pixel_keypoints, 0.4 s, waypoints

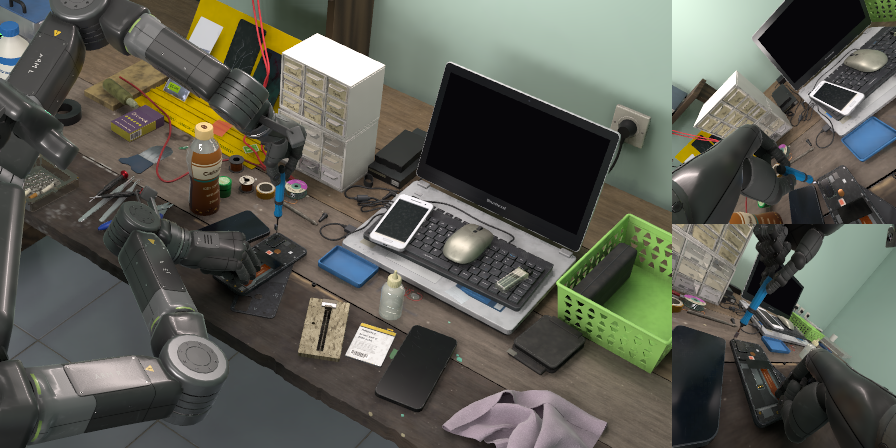R -153 88 1850, 34 64 69, 93 -35 -13, 0, tips 21 44 80, 17 47 124, 6 43 74, -10 40 66, -22 38 60. L -90 -82 1875, -11 75 65, -62 46 -63, 3, tips 15 -33 124, 16 -57 125, 7 -45 62, -10 -43 56, -22 -42 51. Camera 1264, 7 -77 -63

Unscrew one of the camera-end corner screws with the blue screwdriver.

R378509500t500500500i500500499m500500500r500500500l500500501 L451336503445430501444420501t502485495i502511496m500501501r500500500l500500500
